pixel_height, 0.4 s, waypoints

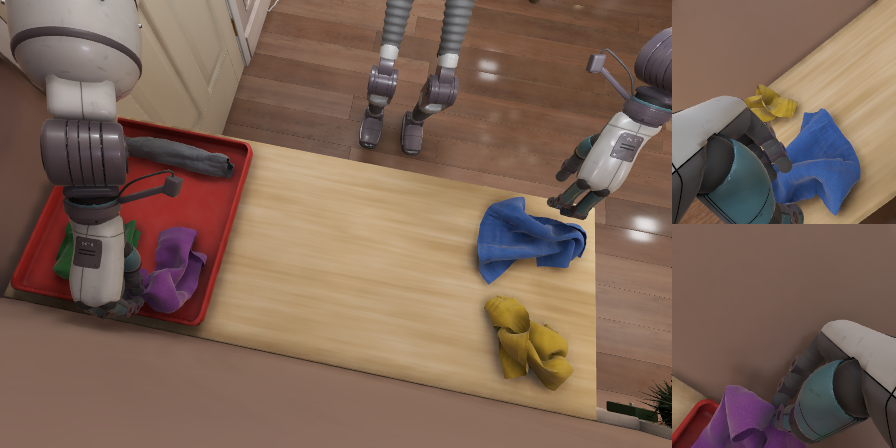R -314 629 68, -8 98 -16, -17 -17 -97, 0, tips 21 52 153, 29 69 154, 3 61 154. L 455 647 273, 1 100 0, 31 0 95, 38, tips 21 -29 153, 30 -87 154, 6 -87 155. Base. Camera 765, 3 96 29, 100 -3 0

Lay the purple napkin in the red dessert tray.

R133296130496503501500t505534484i500478490m503489494 L561187118500500500501t500500500i500501501m500500500
